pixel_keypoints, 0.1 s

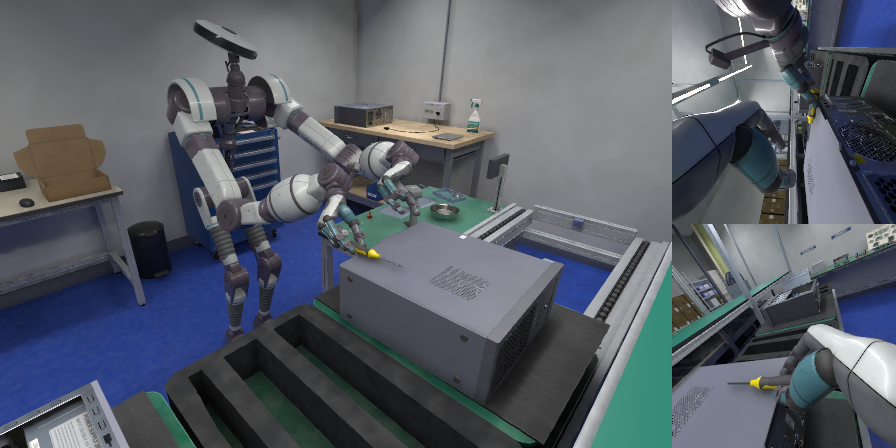R 50 58 985, 58 76 -29, -71 29 -64, 7, tips 23 39 153, 24 77 155, 9 56 78. L 197 -40 1027, 38 76 -53, 77 6 64, 24, tips 21 -27 153, 22 -89 155, 9 -54 93. Base. Camera 1496, -1 -91 -41

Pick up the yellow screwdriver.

R492480500520530497515533503t501511497i501489497m500500500 L550432500574478497566476502t500500500i500500500m500500500 B500500500
